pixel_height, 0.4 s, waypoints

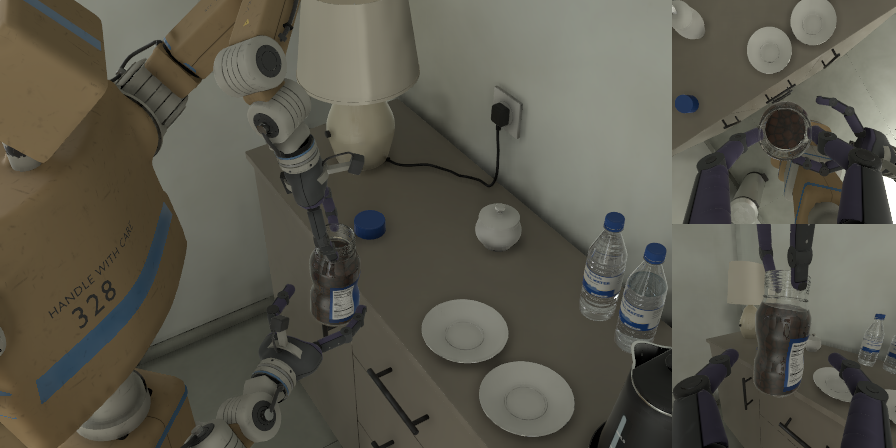R -75 911 890, 42 1 91, 91 0 -42, 105, tips 0 -62 146, 0 61 147. L -56 822 940, 24 97 -1, -3 0 -100, 52, tips 0 36 146, 0 -32 146. Camera 1103, -4 65 76, 100 6 0

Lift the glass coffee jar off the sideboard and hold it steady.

R325298192500500500501t500500500i500500500 L331235283500500500485t500468490i500546479
